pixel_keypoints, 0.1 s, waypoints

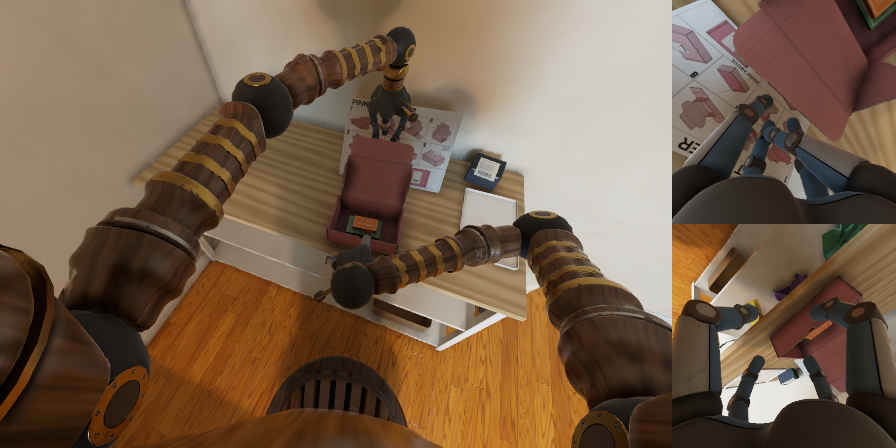R 73 121 761, 15 3 99, 22 -98 -1, 101, tips 0 -61 179, 61 0 179, 0 60 179, -61 0 179. L 166 -304 902, 3 50 86, -26 84 -48, 0, tips 0 -28 160, 32 -5 189, -1 -36 190, -25 -4 188. Base. Head 8 55. Camera 1608, 0 -57 -82

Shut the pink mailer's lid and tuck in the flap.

R521570500519589500529532500t500500500i500500500m500500500r500500500 L553324502547372504548365503t500499499i500500500m500502499r492500501 B500499500 E501500
